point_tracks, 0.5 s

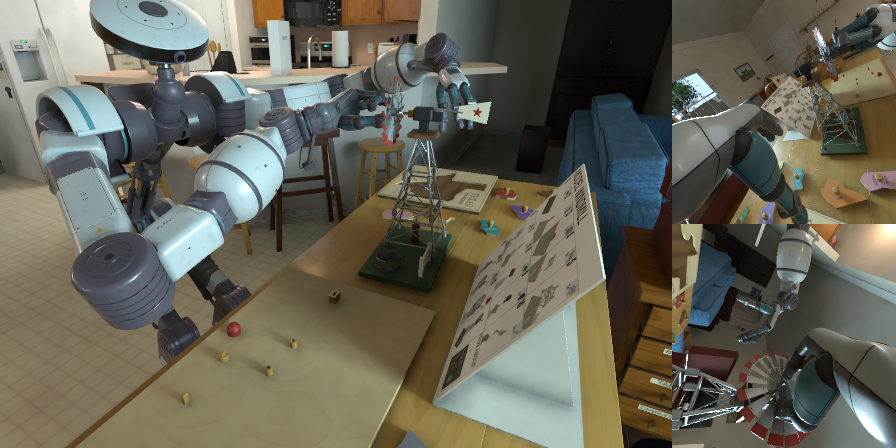R 126 -254 873, 93 11 -35, 31 -75 58, 3, tips 24 40 134, 27 71 136, 9 56 79. L 322 -276 1090, 5 99 16, -12 -15 98, 119, tips 21 14 152, 30 -130 154, 6 -130 154. Camera 491, -2 -90 -44
0: (341.0, 108.6, 0.915)
1: (390.3, 111.8, 0.866)
2: (392.6, 105.8, 0.880)
3: (0.024, 0.040, 0.134)
4: (0.027, 0.071, 0.136)
5: (0.009, 0.056, 0.079)
10: (450.8, 78.6, 1.071)
11: (441.3, 126.0, 1.158)
12: (462.0, 121.2, 1.022)
13: (0.021, 0.014, 0.152)
14: (0.030, -0.130, 0.154)
15: (0.006, -0.130, 0.154)

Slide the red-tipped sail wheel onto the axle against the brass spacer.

0: (344.7, 110.0, 0.913)
1: (394.4, 112.0, 0.864)
2: (396.3, 106.8, 0.876)
3: (0.023, 0.045, 0.132)
4: (0.028, 0.066, 0.134)
5: (0.009, 0.055, 0.080)
10: (451.0, 78.7, 1.071)
11: (441.4, 126.1, 1.158)
12: (462.1, 121.3, 1.022)
